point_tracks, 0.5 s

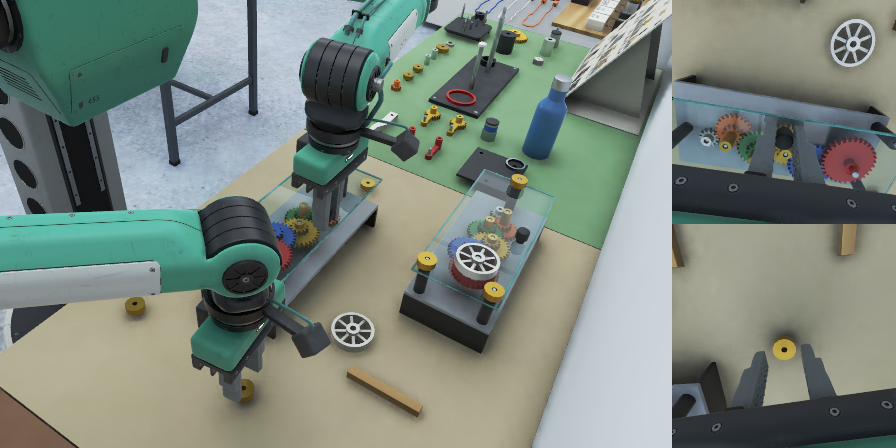R -108 176 647, -8 75 66, -42 57 -70, 35. L -13 -12 767, -9 75 65, -52 53 -67, 17. Base. Camera 605, 9 -75 -65
0: (239.2, 307.5, 0.568)
1: (254.3, 357.1, 0.666)
2: (229.1, 393.1, 0.628)
10: (332.5, 140.4, 0.688)
11: (318.0, 221.5, 0.755)
12: (332.2, 207.7, 0.779)
base: (0.000, 0.000, 0.000)

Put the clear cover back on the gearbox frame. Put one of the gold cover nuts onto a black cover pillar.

0: (239.0, 307.5, 0.568)
1: (254.2, 357.1, 0.666)
2: (229.0, 393.1, 0.628)
10: (331.8, 145.0, 0.693)
11: (314.7, 227.6, 0.755)
12: (333.9, 208.9, 0.789)
